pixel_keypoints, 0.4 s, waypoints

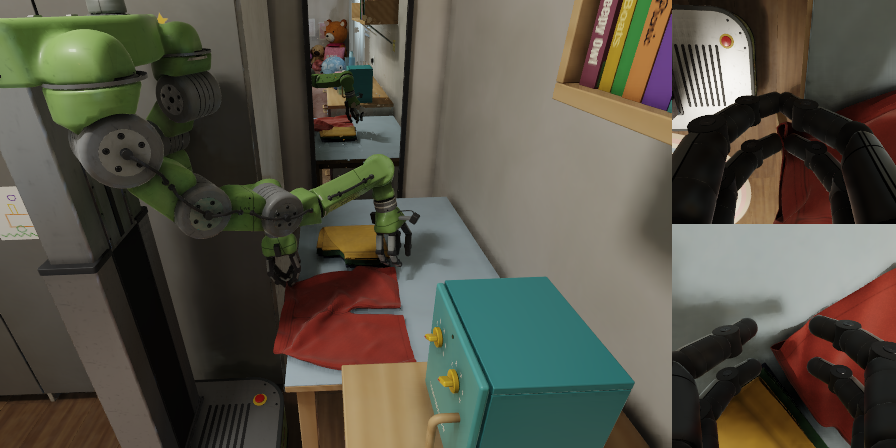R 172 90 1107, 26 89 39, -56 46 -69, 38, tips 18 -27 147, 18 27 147, -18 27 147, -18 -27 147. L -137 152 1111, 13 87 48, 99 -13 -3, 0, tips 19 1 146, 18 -8 147, -18 -7 147, -18 8 147. Base. Camera 1444, -2 -88 -48

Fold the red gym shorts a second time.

R551496518565546514554563507t500500500i500500500m500500500r500500500 L442525500t500467474i500547460m500547460r500453461 B500500500
